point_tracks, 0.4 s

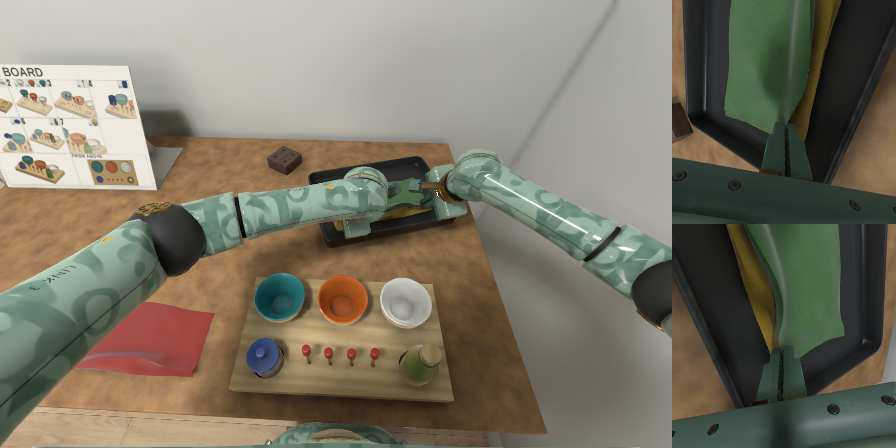R 227 -52 692, -12 16 98, -21 -97 14, 2. L 23 -14 658, -11 16 98, 20 97 -14, 2. Base. Head 0 52. Camera 543, 0 -62 -78
0: (450.2, 188.7, 0.574)
1: (426.2, 206.5, 0.690)
2: (423.9, 198.1, 0.693)
10: (353.1, 206.2, 0.541)
11: (345.4, 221.7, 0.657)
12: (343.6, 212.8, 0.660)
base: (0.000, 0.000, 0.000)
head: (0.001, 0.901)

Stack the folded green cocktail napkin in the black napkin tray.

0: (450.4, 189.4, 0.574)
1: (427.9, 213.0, 0.688)
2: (422.5, 193.1, 0.695)
10: (353.5, 206.6, 0.541)
11: (347.0, 228.6, 0.654)
12: (342.6, 207.6, 0.662)
